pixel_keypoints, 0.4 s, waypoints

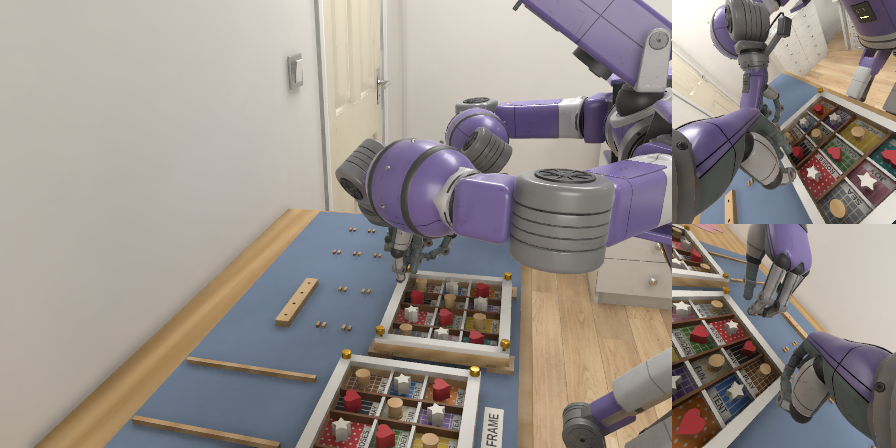R 172 68 1086, 4 93 37, -99 8 -10, 0, tips 17 40 105, 20 51 107, 6 44 67, -10 42 60. L 113 75 960, 4 93 36, -45 34 -83, 20, tips 15 -29 124, 24 -64 125, 6 -65 125, -10 -40 66. Base. Camera 531, -5 -93 -37

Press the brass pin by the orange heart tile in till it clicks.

R632465481633555488627561477t501501499i500499499m500500501r500500500 L567463500564573502571560498t500500500i500499500m500500500r500500499 B500500500
